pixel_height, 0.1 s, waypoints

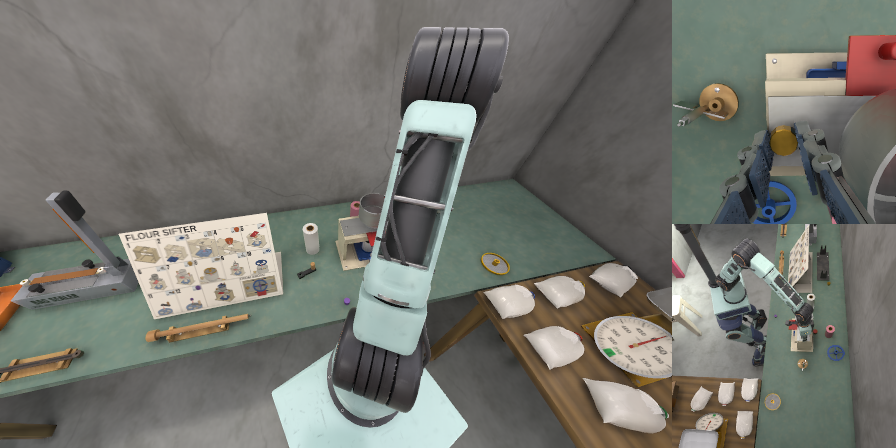R 223 548 568, -1 100 0, -89 -1 -45, 25. Base. Camera 727, 0 73 69, 100 0 0

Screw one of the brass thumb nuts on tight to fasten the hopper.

R399212180499566500495 B500500500
